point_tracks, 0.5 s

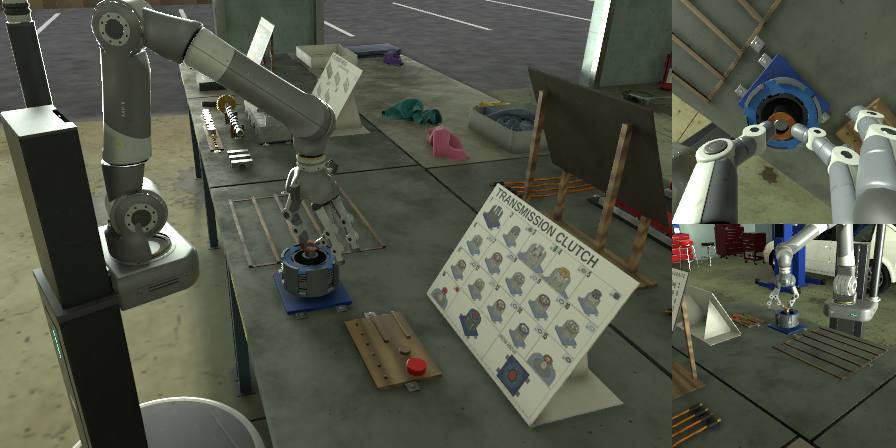R -55 31 1291, -1 87 49, 83 28 -48, 20, tips 0 -23 175, 30 95 176, 0 20 177, -30 95 176. Base. Camera 1601, 0 -89 -45
0: (310.2, 188.6, 1.233)
1: (303.5, 234.1, 1.301)
2: (317.9, 239.3, 1.282)
3: (0.000, -0.023, 0.175)
4: (0.030, 0.095, 0.176)
5: (0.000, 0.020, 0.177)
6: (-0.030, 0.095, 0.176)
base: (0.000, 0.000, 0.000)

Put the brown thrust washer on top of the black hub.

0: (310.3, 192.7, 1.238)
1: (306.3, 238.9, 1.302)
2: (315.4, 242.1, 1.290)
3: (0.000, -0.017, 0.173)
4: (0.030, 0.094, 0.176)
5: (0.000, 0.010, 0.174)
